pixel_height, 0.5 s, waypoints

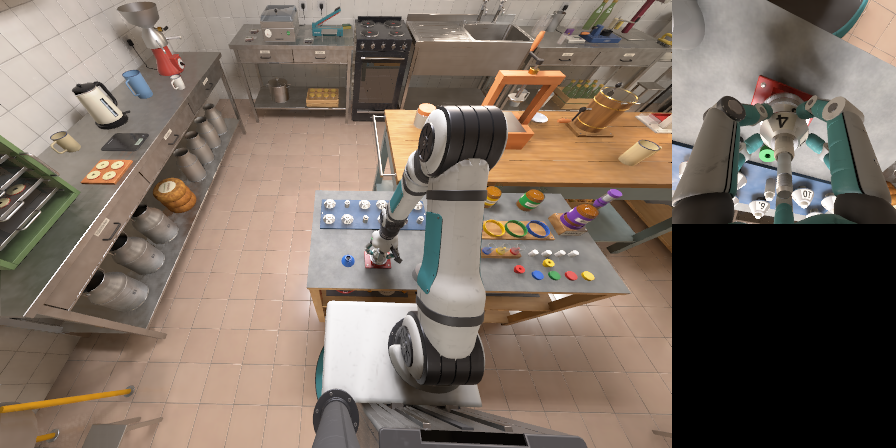R 189 854 426, 0 100 0, -83 0 55, 56, tips 0 -35 147, 35 -11 146, 22 30 146, -21 29 146, -34 -11 146. Base. Camera 929, 0 83 55, 100 0 0

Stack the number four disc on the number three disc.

R379253057500500500504t500498500i502500500m502502500r499502500l499500500 B500500500
